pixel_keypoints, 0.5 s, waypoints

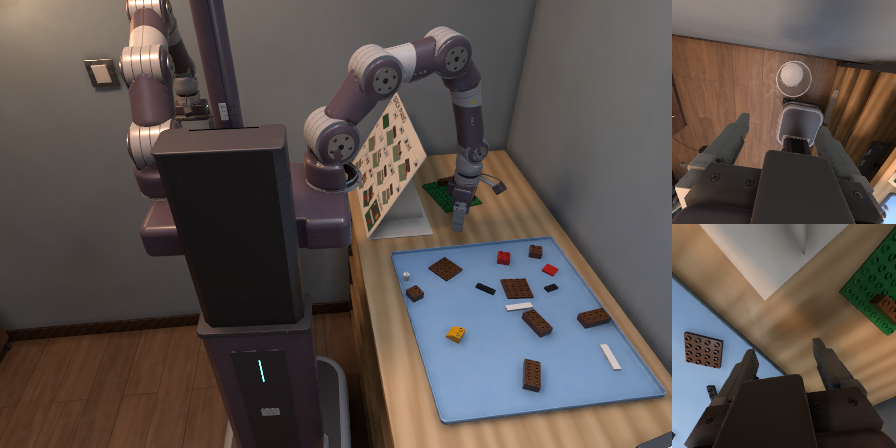R 349 -17 1329, 3 78 62, 41 -58 71, 78. L -429 -265 1483, 4 79 61, 100 -5 0, 94. Base. Camera 886, -4 -79 -62

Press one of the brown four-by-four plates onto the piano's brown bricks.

R616494415597561427623536413 L354318500381371500345374500 B500500500
